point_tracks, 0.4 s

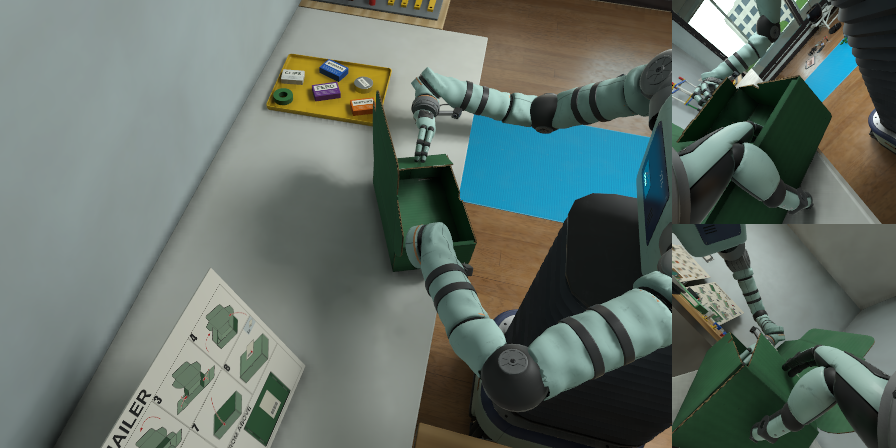R 194 -149 1277, -17 98 11, -15 8 -99, 73, tips 13 -4 104, 17 82 105, 3 82 105. L 198 73 1192, -2 61 79, -24 77 -59, 60, tips 12 -3 105, 18 -75 105, 3 -76 105. Base. Camera 1812, 1 -60 -80
0: (430.5, 104.4, 1.264)
1: (420.4, 158.0, 1.323)
2: (420.4, 156.6, 1.231)
3: (0.013, -0.004, 0.104)
4: (0.017, 0.082, 0.105)
5: (0.003, 0.082, 0.105)
10: (437.6, 223.1, 1.097)
11: (425.8, 272.9, 1.168)
12: (431.0, 242.6, 1.216)
13: (0.012, -0.003, 0.105)
14: (0.018, -0.075, 0.105)
15: (0.003, -0.076, 0.105)
base: (0.000, 0.000, 0.000)

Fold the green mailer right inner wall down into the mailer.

0: (427.0, 108.4, 1.258)
1: (418.4, 160.5, 1.321)
2: (418.8, 162.8, 1.239)
3: (0.013, 0.002, 0.104)
4: (0.018, 0.076, 0.105)
5: (0.003, 0.077, 0.105)
10: (437.2, 224.4, 1.103)
11: (425.7, 275.2, 1.172)
12: (431.0, 244.5, 1.222)
13: (0.012, -0.004, 0.104)
14: (0.018, -0.076, 0.105)
15: (0.004, -0.081, 0.106)
